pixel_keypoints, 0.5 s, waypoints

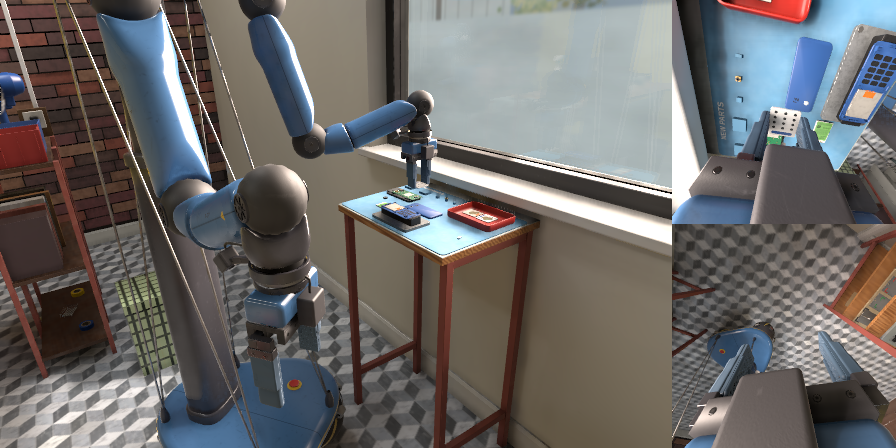R -55 179 568, 6 92 39, -38 38 -84, 94. L 244 -126 1332, 6 91 40, -85 25 -46, 40. Base. Camera 495, -6 -92 -39

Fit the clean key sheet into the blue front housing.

R446587500 L573395427564462430579456429 B500500500
